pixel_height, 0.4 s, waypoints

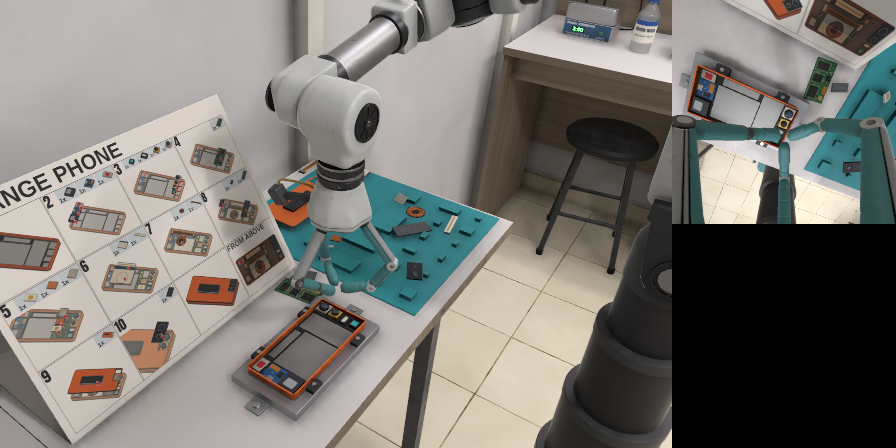R 15 578 649, 0 100 0, 65 0 76, 11, tips 0 -11 166, 10 6 166, -10 6 166. Base. Camera 626, 1 56 83, 100 -3 0

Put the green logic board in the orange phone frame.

R335297054500500500502t500499501i501500502m499500501 B500500500
